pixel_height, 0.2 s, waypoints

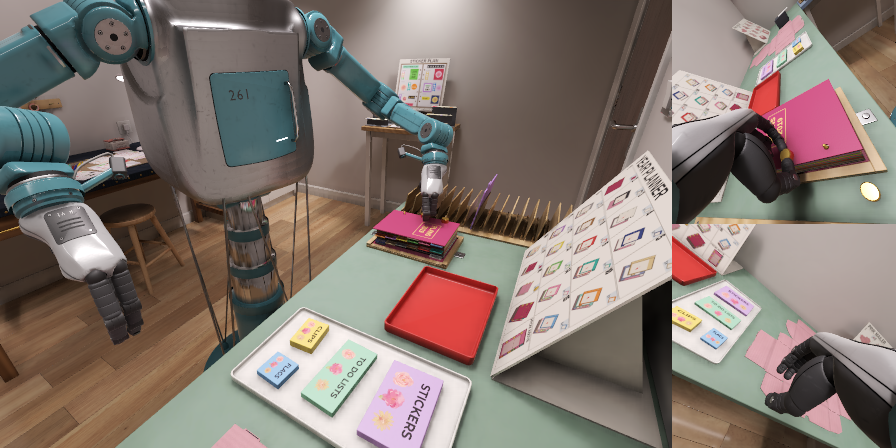R -259 264 306, 0 100 0, 73 0 -69, 33, tips 15 23 124, 21 71 125, 4 71 125. L 226 374 793, 0 100 1, 14 -1 99, 5, tips 18 -32 107, 20 -59 109, 6 -44 66. Base. Camera 427, -1 44 90, 100 2 0

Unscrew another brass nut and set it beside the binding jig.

R119316163500500500501t500500500i500500500m500500500 L424218052499445500495t501492495i501511495m500500498
